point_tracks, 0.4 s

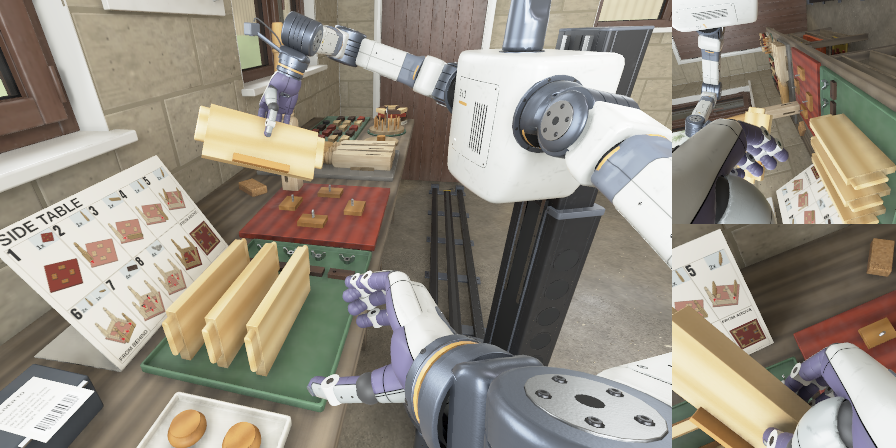R -156 -200 794, -11 97 -23, -48 14 87, 15, tips 15 31 124, 21 62 126, 4 60 126, -13 58 122, -28 58 109. L 9 117 338, -71 28 64, -47 49 -74, 73, tips 15 -3 125, 21 -91 126, 4 -91 126, -12 -91 122, -27 -91 109. Base. Camera 1284, -3 -88 -47
0: (273.1, 85.5, 0.821)
1: (267.3, 130.1, 0.779)
2: (262.4, 135.8, 0.809)
3: (0.015, 0.031, 0.124)
4: (0.021, 0.062, 0.126)
5: (0.004, 0.060, 0.126)
6: (-0.013, 0.058, 0.122)
7: (-0.028, 0.058, 0.109)
10: (465.0, 336.3, 0.261)
11: (320.7, 386.8, 0.304)
12: (364.9, 313.2, 0.372)
13: (0.015, -0.003, 0.125)
14: (0.021, -0.091, 0.126)
15: (0.004, -0.091, 0.126)
16: (-0.012, -0.091, 0.122)
17: (-0.027, -0.091, 0.109)
base: (0.000, 0.000, 0.000)

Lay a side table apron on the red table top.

0: (262.2, 95.9, 0.871)
1: (261.2, 142.5, 0.850)
2: (256.5, 144.3, 0.865)
3: (0.014, 0.050, 0.118)
4: (0.020, 0.051, 0.121)
5: (0.004, 0.056, 0.124)
6: (-0.012, 0.054, 0.120)
7: (-0.028, 0.057, 0.109)
10: (465.7, 335.8, 0.261)
11: (321.3, 386.4, 0.304)
12: (365.3, 313.0, 0.372)
14: (0.021, -0.090, 0.126)
17: (-0.027, -0.092, 0.109)
